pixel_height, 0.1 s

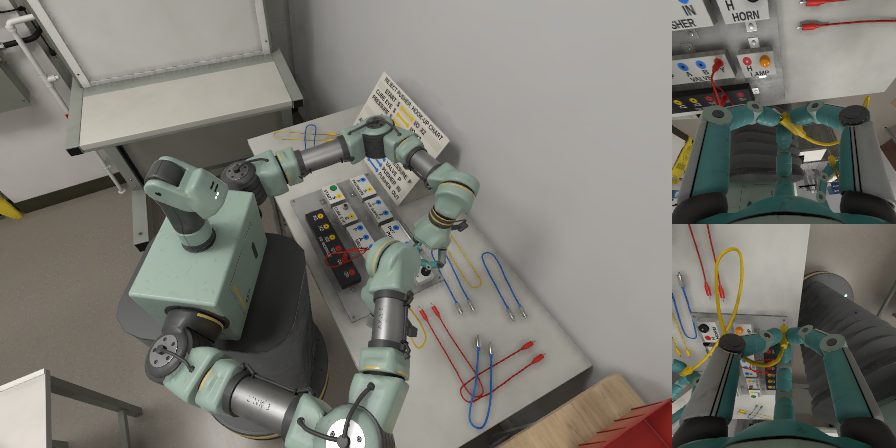R 101 792 305, 0 100 0, -100 0 4, 6, tips 0 -11 145, 9 5 145, -10 6 144. L 208 823 460, -23 96 -18, 76 6 -65, 12, tips 0 16 132, 12 -7 131, -11 -6 131. Base. Camera 1044, 0 82 57, 100 0 0

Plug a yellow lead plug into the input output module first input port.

R378312252500500500516t500523485i470483474m529484476 L414260221500500500488t500493496i498506498m500504500 B500503552
